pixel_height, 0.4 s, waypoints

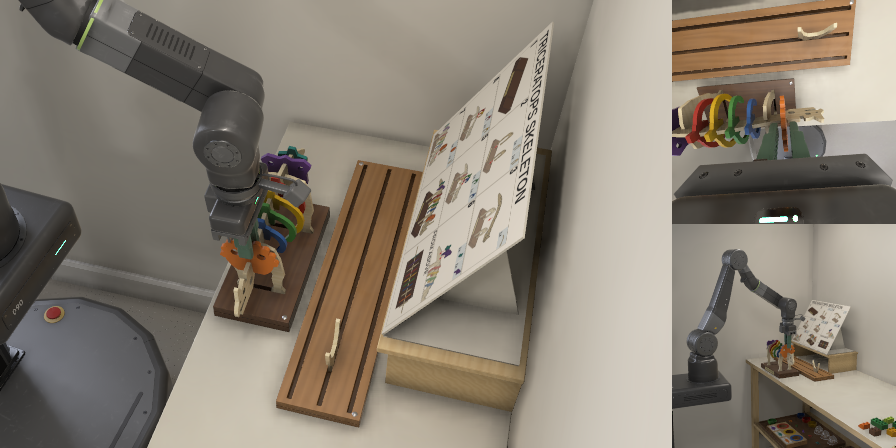R -124 899 728, 3 100 3, -25 4 -97, 16. Camera 1072, 0 76 65, 100 0 0

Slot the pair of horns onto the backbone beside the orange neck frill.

R249230211500510499500
